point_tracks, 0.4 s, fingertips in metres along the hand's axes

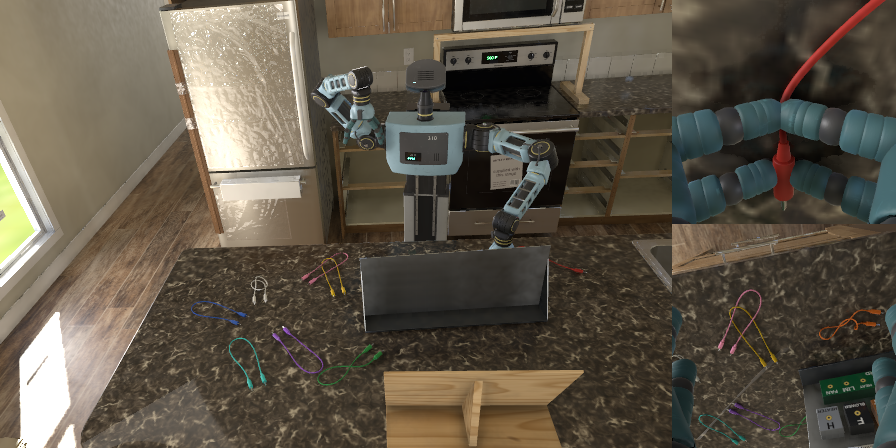R 102 -311 1755, 9 84 54, 97 6 -24, 112, tips 19 -66 131, 19 66 131, -19 66 131, -19 -66 131. L 600 174 1776, 8 82 57, 99 -12 3, 0, tips 19 4 108, 19 -7 108, -19 -10 106, -19 10 106. Base. Camera 1146, -8 -84 -54
0: (361.0, 105.8, 1.691)
1: (345.3, 137.5, 1.771)
2: (380.8, 138.0, 1.739)
3 thumb: (0.019, -0.066, 0.131)
4 index: (0.019, 0.066, 0.131)
5 middle: (-0.019, 0.066, 0.131)
6 ring: (-0.019, -0.066, 0.131)
10: (501.5, 244.5, 1.708)
11: (500.4, 269.9, 1.777)
12: (495.1, 270.5, 1.776)
13 thumb: (0.019, 0.004, 0.108)
14 index: (0.019, -0.007, 0.108)
15 middle: (-0.019, -0.010, 0.106)
16 ring: (-0.019, 0.010, 0.106)
base: (0.000, 0.000, 0.000)

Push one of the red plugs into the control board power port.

0: (361.2, 105.9, 1.690)
1: (345.5, 137.6, 1.770)
2: (381.0, 138.1, 1.738)
10: (501.4, 236.2, 1.656)
11: (500.5, 263.0, 1.723)
12: (495.0, 263.6, 1.723)
13 thumb: (0.019, -0.009, 0.096)
14 index: (0.019, 0.013, 0.088)
15 middle: (-0.019, 0.007, 0.091)
16 ring: (-0.019, -0.007, 0.091)
